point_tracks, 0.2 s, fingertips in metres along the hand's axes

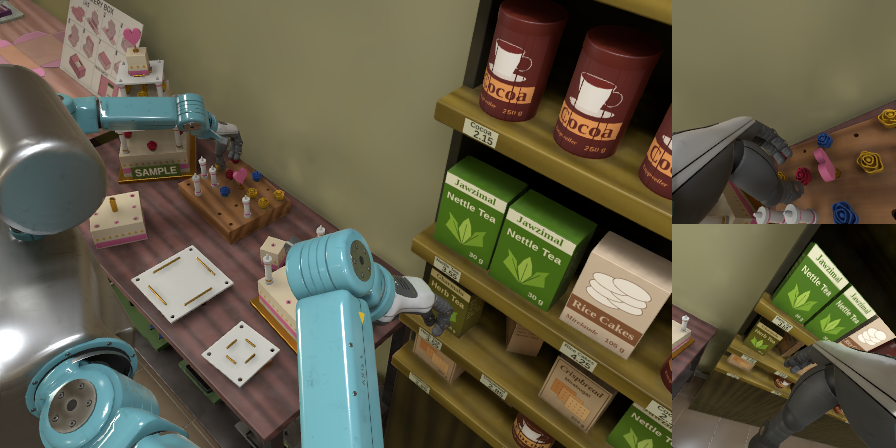R 75 146 741, -3 73 68, 90 -28 34, 96, tips 15 -12 123, 21 106 124, 4 106 125. L -276 -164 1478, -4 73 68, -39 62 -69, 35, tips 14 -22 124, 23 -71 125, 7 -72 125. Base. Camera 1007, 3 -73 -68
0: (404.4, 274.6, 0.659)
1: (353.7, 352.8, 0.721)
2: (431.4, 321.5, 0.761)
3 thumb: (0.015, -0.012, 0.123)
4 index: (0.021, 0.106, 0.124)
5 middle: (0.004, 0.106, 0.125)
10: (223.1, 119.3, 1.397)
11: (222.1, 165.1, 1.459)
12: (233.1, 153.6, 1.497)
13 thumb: (0.014, -0.022, 0.124)
14 index: (0.023, -0.071, 0.125)
15 middle: (0.007, -0.072, 0.125)
base: (0.000, 0.000, 0.000)

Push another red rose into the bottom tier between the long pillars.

0: (404.3, 274.6, 0.658)
1: (353.6, 352.8, 0.721)
2: (431.4, 321.5, 0.760)
10: (222.9, 125.1, 1.410)
11: (221.9, 170.3, 1.473)
12: (232.7, 158.6, 1.511)
13 thumb: (0.015, -0.021, 0.124)
